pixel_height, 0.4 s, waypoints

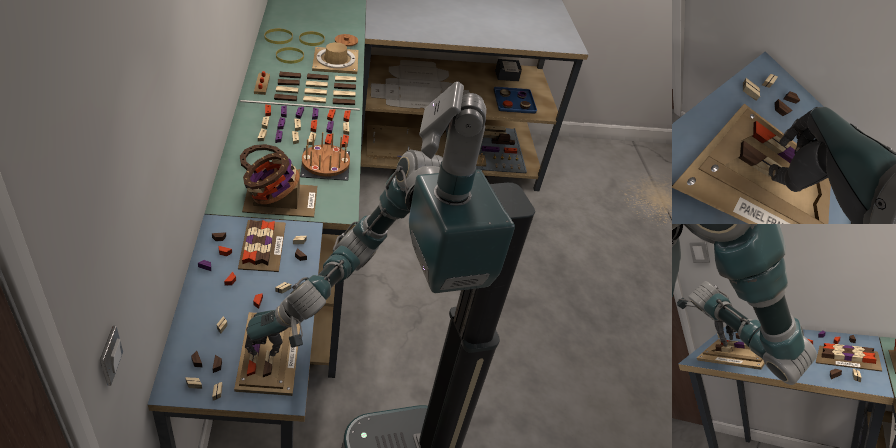R -112 1379 1034, -1 100 3, -100 -1 1, 18, tips 15 23 125, 16 69 126, 6 44 67, -10 42 59, -22 40 54. Base. Camera 1433, 4 67 74, 100 -5 0

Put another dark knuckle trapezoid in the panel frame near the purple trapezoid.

R203352041497457502501t500499500i499502500m500500507r500498506l501499506 B500500500
